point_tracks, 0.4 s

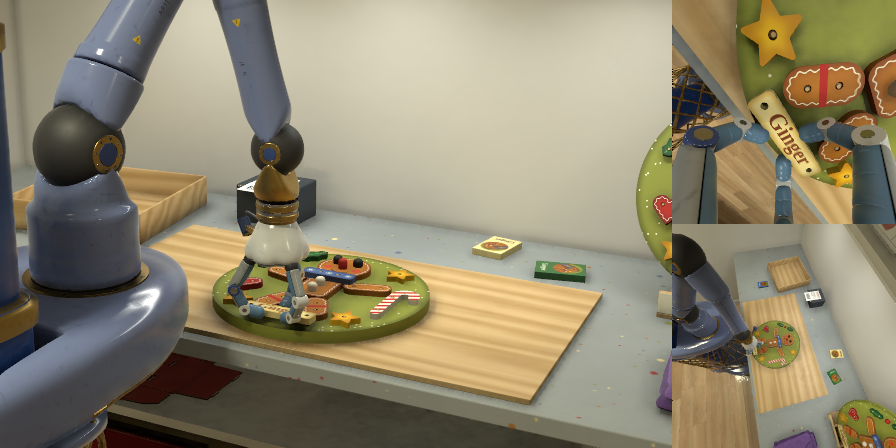R -86 135 1600, -2 95 30, 100 -1 9, 35, tips 0 -25 132, 23 13 133, -21 12 132. Base. Camera 650, 2 -95 -30
0: (276.2, 237.6, 1.564)
1: (257.0, 316.4, 1.598)
2: (294.7, 315.9, 1.602)
3: (0.000, -0.025, 0.132)
4: (0.023, 0.013, 0.133)
5: (-0.021, 0.012, 0.132)
base: (0.000, 0.000, 0.000)

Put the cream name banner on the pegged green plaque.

0: (276.0, 242.6, 1.566)
1: (258.0, 321.2, 1.600)
2: (293.5, 320.6, 1.605)
4: (0.020, 0.011, 0.131)
5: (-0.020, 0.011, 0.132)
